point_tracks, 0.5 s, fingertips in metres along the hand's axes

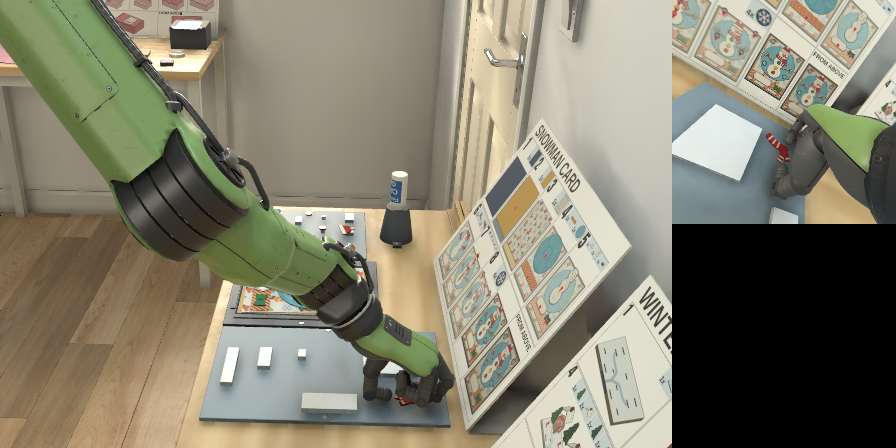R 90 230 993, 1 90 44, 99 4 -11, 20, tips 16 22 107, 18 70 108, 7 44 68, -10 41 60. Base. Camera 645, 2 -89 -45
0: (407.8, 323.9, 0.940)
1: (389.4, 401.7, 0.995)
2: (421.1, 403.8, 0.990)
3 thumb: (0.016, 0.022, 0.107)
4 index: (0.018, 0.070, 0.108)
5 middle: (0.007, 0.044, 0.068)
6 ring: (-0.010, 0.041, 0.060)
base: (0.000, 0.000, 0.000)

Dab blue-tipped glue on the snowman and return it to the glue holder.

0: (403.6, 314.3, 0.930)
1: (385.9, 392.8, 0.987)
2: (418.2, 394.5, 0.983)
4 index: (0.017, 0.071, 0.107)
5 middle: (0.007, 0.044, 0.072)
6 ring: (-0.010, 0.040, 0.063)
